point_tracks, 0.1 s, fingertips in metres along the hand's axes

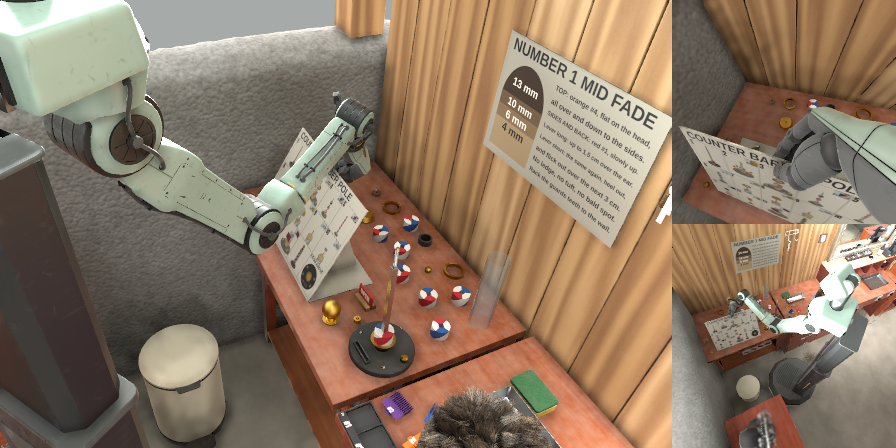R -13 -145 1458, -63 38 68, 77 18 62, 0, tips 20 47 148, 30 63 149, 8 63 150, -13 48 74. Base. Camera 1836, 5 -77 -64
0: (360.2, 147.3, 1.377)
1: (327.3, 167.7, 1.452)
2: (333.2, 169.5, 1.464)
3 thumb: (0.020, 0.047, 0.148)
4 index: (0.030, 0.063, 0.149)
5 middle: (0.008, 0.063, 0.150)
6 ring: (-0.013, 0.048, 0.074)
base: (0.000, 0.000, 0.000)

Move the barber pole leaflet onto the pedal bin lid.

0: (355.3, 145.6, 1.367)
1: (323.6, 166.6, 1.445)
2: (329.5, 168.2, 1.457)
3 thumb: (0.022, 0.068, 0.140)
4 index: (0.029, 0.056, 0.145)
5 middle: (0.007, 0.052, 0.144)
6 ring: (-0.013, 0.049, 0.071)
